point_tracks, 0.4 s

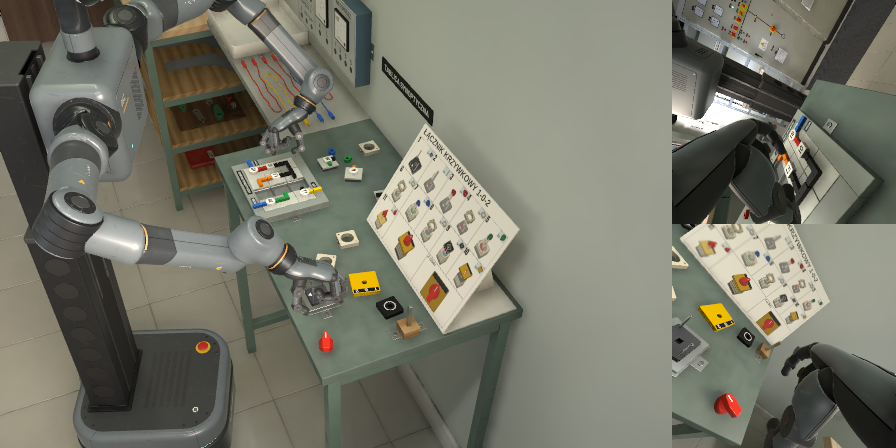R -25 170 1522, 18 90 40, 96 -25 12, 39, tips 17 8 116, 27 84 117, 6 44 75, -13 40 67. L -142 -188 2030, 4 95 30, 95 -13 27, 25, tips 17 -18 107, 27 -75 109, 6 -44 75, -13 -40 67. Camera 1292, -1 -74 -67
0: (311.3, 254.1, 1.474)
1: (308.9, 309.4, 1.519)
2: (336.6, 301.8, 1.526)
3: (0.017, 0.008, 0.116)
4: (0.027, 0.084, 0.117)
5: (0.006, 0.044, 0.075)
6: (-0.013, 0.040, 0.067)
10: (280.3, 110.6, 1.993)
11: (291.2, 153.5, 2.036)
12: (275.1, 155.2, 2.024)
13: (0.017, -0.018, 0.107)
14: (0.027, -0.075, 0.109)
15: (0.006, -0.044, 0.075)
16: (-0.013, -0.040, 0.067)

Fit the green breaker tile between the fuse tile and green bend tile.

0: (311.4, 254.2, 1.474)
1: (309.0, 309.5, 1.519)
2: (336.6, 302.0, 1.526)
5: (0.006, 0.044, 0.074)
6: (-0.013, 0.040, 0.066)
10: (309.9, 109.3, 2.014)
11: (322.8, 150.4, 2.062)
12: (308.2, 153.8, 2.044)
14: (0.026, -0.075, 0.109)
15: (0.006, -0.044, 0.074)
16: (-0.013, -0.041, 0.066)
